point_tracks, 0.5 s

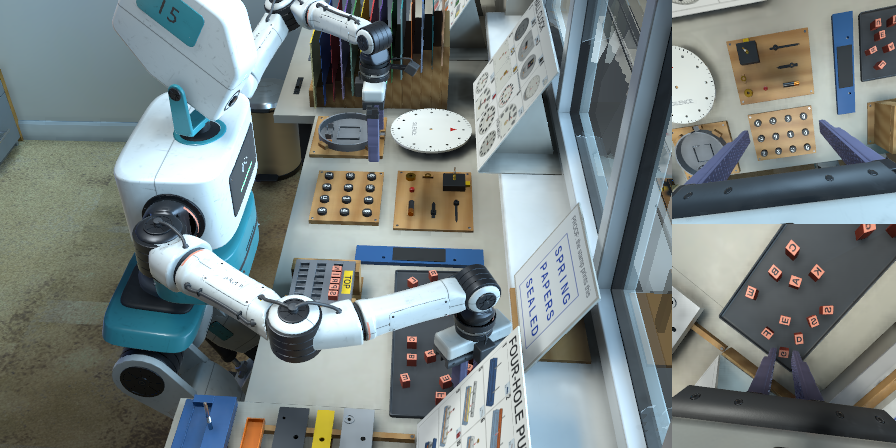R 241 305 1444, 5 78 63, 90 -31 32, 28. L 94 -197 1863, 5 78 62, -12 62 -77, 128. Base. Camera 1958, -5 -78 -62
0: (471.1, 345.4, 1.369)
1: (456.1, 395.4, 1.437)
2: (478.3, 385.4, 1.452)
10: (374.4, 93.9, 1.788)
11: (372.7, 156.6, 1.805)
12: (377.6, 122.5, 1.920)
base: (0.000, 0.000, 0.000)

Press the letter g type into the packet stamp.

0: (470.2, 353.3, 1.383)
1: (455.3, 402.5, 1.451)
2: (477.3, 392.6, 1.466)
10: (374.5, 94.0, 1.788)
11: (372.7, 156.6, 1.805)
12: (377.6, 122.5, 1.920)
